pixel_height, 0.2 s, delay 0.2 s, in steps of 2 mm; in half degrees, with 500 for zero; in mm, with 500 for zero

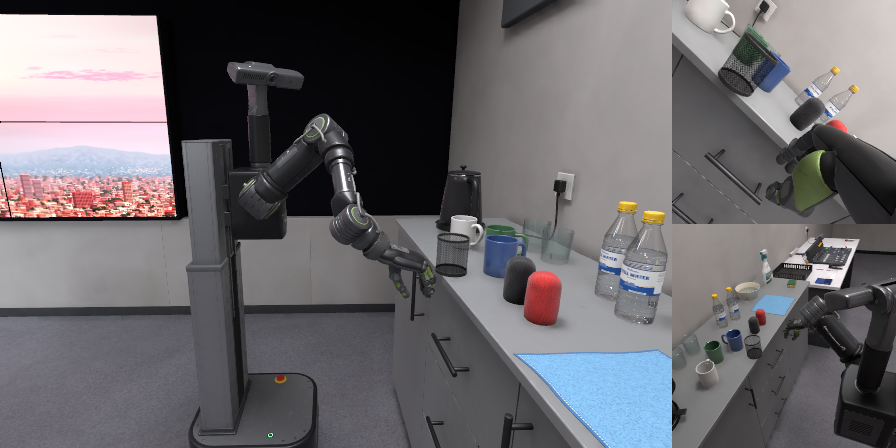R 175 336 777, 23 97 1, 97 -23 3, 26, tips 16 29 113, 25 71 114, 6 71 114, -11 72 111, -27 73 99. Camera 1208, 0 23 97, 100 0 0

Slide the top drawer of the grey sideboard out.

R419303418500500497501t500500500i500500500m500501500r500501500l500500500
